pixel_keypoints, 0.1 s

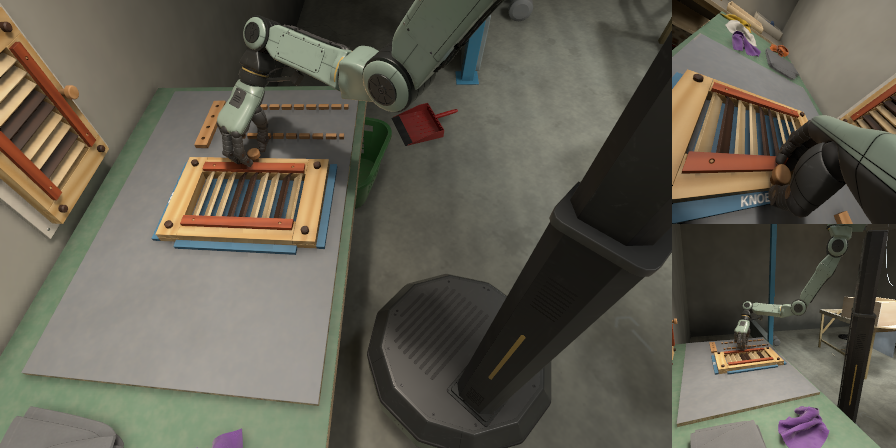R -202 -175 979, 7 59 80, -65 64 -42, 33, tips 19 30 149, 30 82 150, 8 83 150, -13 48 80. Base. Camera 746, -10 -58 -81

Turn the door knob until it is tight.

R403331500423380504411404494t500499500i500500500m500500500r500500500 B500500500
